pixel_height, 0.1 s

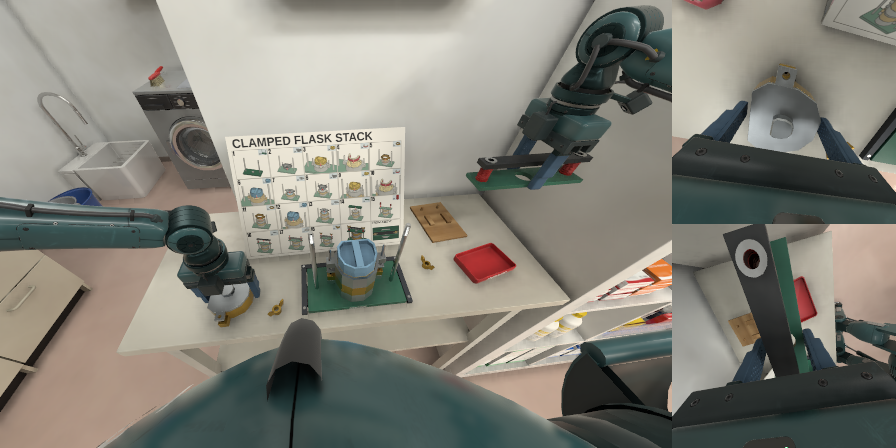R 371 255 386, 1 100 0, 11 0 -99, 52. L -232 477 247, 0 100 -1, 99 0 11, 97. Base. Head -7 46. Camera 501, 0 72 70, 100 0 0

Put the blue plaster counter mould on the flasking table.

R526171250500500500488 L226285060500500500500 B500500500 E501500
